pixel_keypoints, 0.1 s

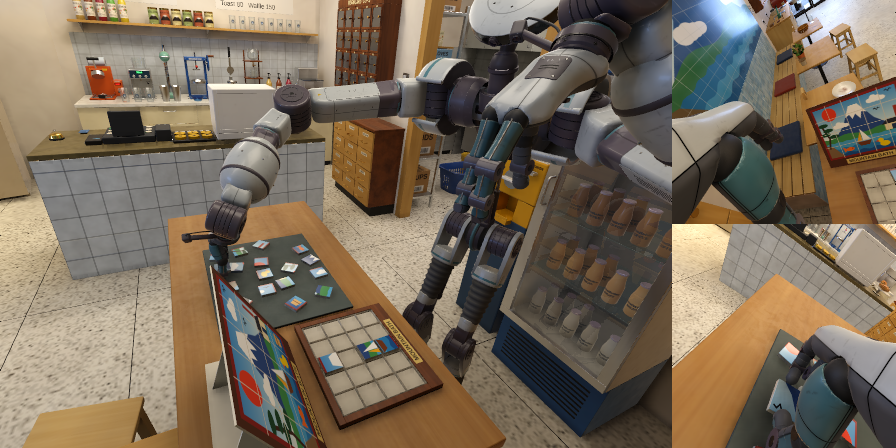R -348 134 1059, -5 88 47, -38 -45 81, 22, tips 24 28 134, 25 87 135, 9 54 82. L 211 -46 453, -5 88 46, 75 -28 60, 119, tips 22 14 152, 30 -130 154, 6 -130 154. Base. Camera 666, 5 -88 -47

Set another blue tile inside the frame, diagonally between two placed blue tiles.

R395515480399571487400564477t501513496i502487495m500500498 L687302499 B500500500
